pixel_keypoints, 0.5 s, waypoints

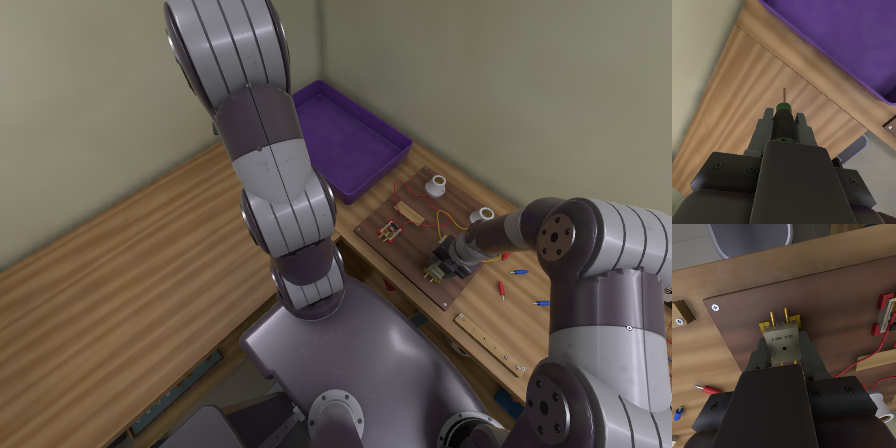R 286 119 758, -7 40 91, -69 -68 25, 41. L -221 -236 678, -13 23 97, 92 39 3, 31. Base. Camera 749, 0 -48 -88

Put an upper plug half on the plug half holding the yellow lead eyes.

R618537509609572501594552504 L399306500417361499402351500 B500500500
